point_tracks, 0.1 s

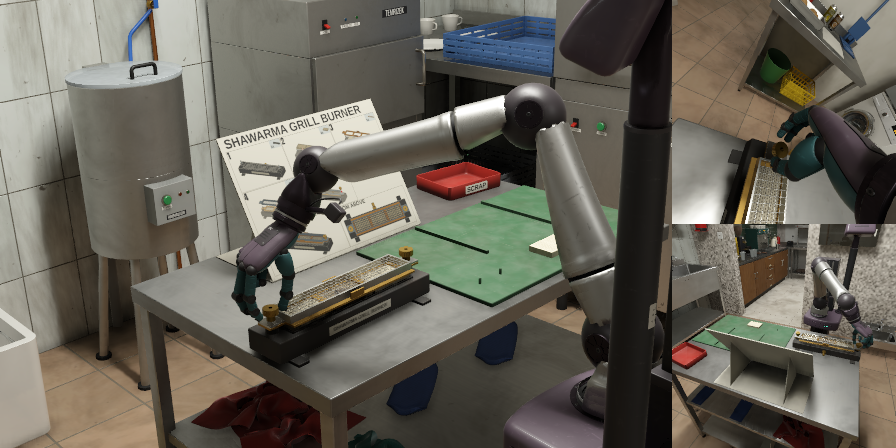R -109 135 1500, 6 93 36, -86 23 -46, 32, tips 15 23 124, 23 70 126, 6 70 125, -10 40 66, -22 39 60. Base. Camera 751, -5 -93 -36
0: (261.5, 238.0, 1.457)
1: (282.2, 302.0, 1.512)
2: (253.7, 310.8, 1.488)
3: (0.015, 0.023, 0.124)
4: (0.023, 0.070, 0.126)
5: (0.006, 0.070, 0.125)
6: (-0.010, 0.040, 0.066)
7: (-0.022, 0.039, 0.060)
base: (0.000, 0.000, 0.000)

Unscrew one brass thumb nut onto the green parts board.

0: (263.0, 237.2, 1.458)
1: (284.7, 305.2, 1.500)
2: (252.8, 306.1, 1.502)
5: (0.006, 0.071, 0.125)
7: (-0.021, 0.039, 0.060)
